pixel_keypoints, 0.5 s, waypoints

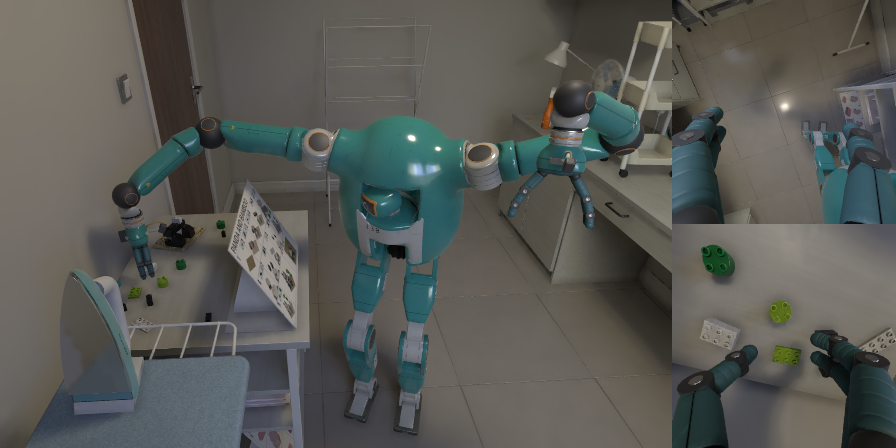R -566 130 1384, 5 89 46, 42 40 -81, 58, tips 0 -38 145, 12 37 147, -12 38 146. L 447 -19 969, -6 95 30, -95 -14 27, 126, tips 0 75 145, 12 -74 147, -12 -74 147. Base. Camera 1618, -1 -87 -49

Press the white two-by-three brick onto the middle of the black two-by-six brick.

R298503558313542558302563558t500500500 B500500500
